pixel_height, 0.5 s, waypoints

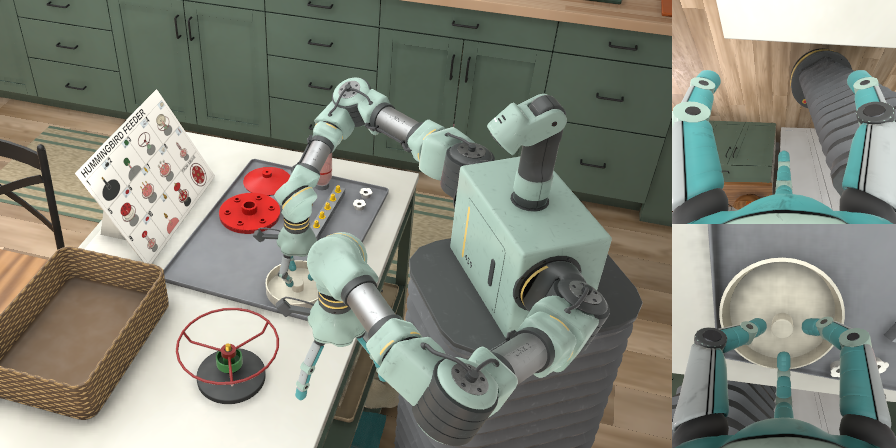R -78 1310 1433, 0 100 0, 56 0 83, 47, tips 0 -31 147, 27 16 146, -28 16 146. L 12 1038 908, 0 100 0, -28 0 96, 142, tips 0 82 147, 71 -41 147, -71 -41 147. Base. Camera 1362, 1 63 78, 100 -1 0

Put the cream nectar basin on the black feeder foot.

R296281027500500500501t500500500i499500500m500501500 L335364324500500500500 B500500500
